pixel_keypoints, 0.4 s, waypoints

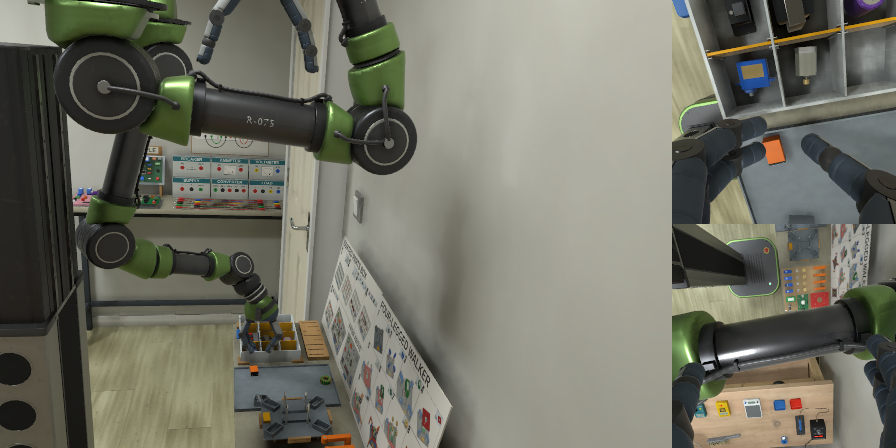R -106 -232 736, -8 95 30, 98 2 20, 126, tips 0 -75 146, 12 74 147, -12 74 147. L -206 334 1442, -7 95 31, 99 9 -5, 28, tips 0 23 145, 12 -22 147, -12 -22 146. Base. Camera 1625, 8 -95 -30

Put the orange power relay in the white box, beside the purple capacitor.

R426124500 L423625492427689484418680502t500500500i500500500m500500500 B500500500
